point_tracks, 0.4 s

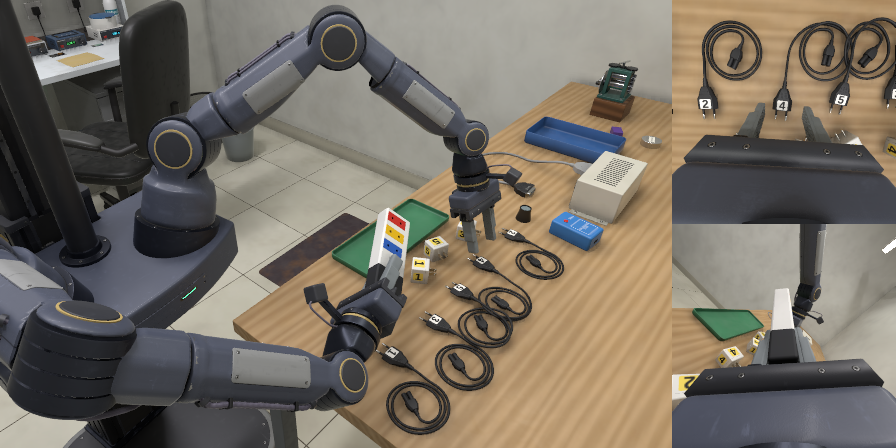R 83 71 805, 38 -60 70, 59 -43 -68, 28. L 304 35 1037, 24 91 35, -73 40 -55, 54. Camera 701, -1 -81 -58
0: (360.6, 321.4, 0.720)
1: (376.6, 272.0, 0.821)
2: (396.1, 261.2, 0.788)
10: (472.4, 186.0, 0.995)
11: (470.6, 247.3, 1.017)
12: (490.7, 232.3, 1.057)

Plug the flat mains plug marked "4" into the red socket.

0: (360.8, 321.4, 0.720)
1: (382.2, 268.9, 0.812)
2: (390.4, 264.4, 0.798)
10: (472.9, 204.8, 1.017)
11: (470.1, 264.3, 1.039)
12: (490.8, 249.6, 1.078)
